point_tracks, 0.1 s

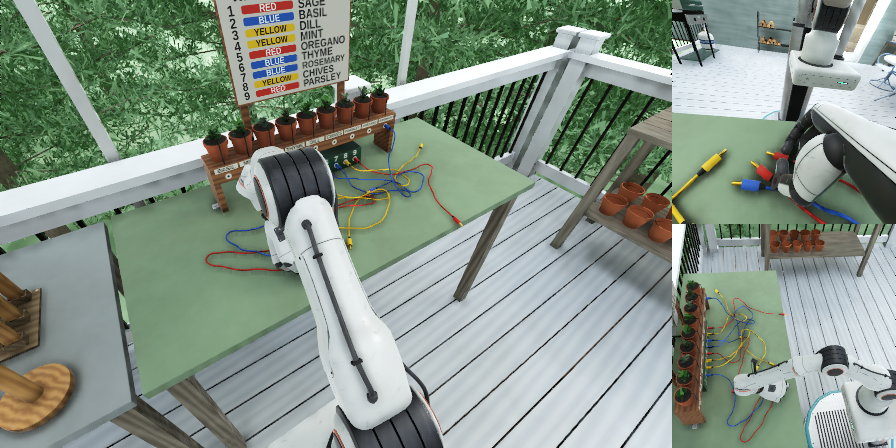R -51 117 918, 42 57 71, 25 68 -69, 0, tips 25 50 155, 26 78 157, 9 62 93, -14 58 83, -30 58 75. Base. Head -33 44. Camera 721, 0 -72 -69
0: (296.6, 241.5, 0.833)
1: (316.7, 260.4, 0.925)
2: (318.2, 265.7, 0.911)
3: (0.025, 0.050, 0.155)
4: (0.026, 0.078, 0.157)
5: (0.009, 0.062, 0.093)
6: (-0.014, 0.058, 0.083)
7: (-0.030, 0.058, 0.075)
base: (0.000, 0.000, 0.000)
head: (-0.571, 0.766)

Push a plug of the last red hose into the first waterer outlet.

0: (296.0, 238.7, 0.827)
1: (316.4, 258.0, 0.919)
2: (317.9, 263.3, 0.905)
3: (0.027, 0.069, 0.146)
4: (0.029, 0.061, 0.147)
5: (0.009, 0.063, 0.093)
6: (-0.015, 0.060, 0.081)
7: (-0.030, 0.059, 0.074)
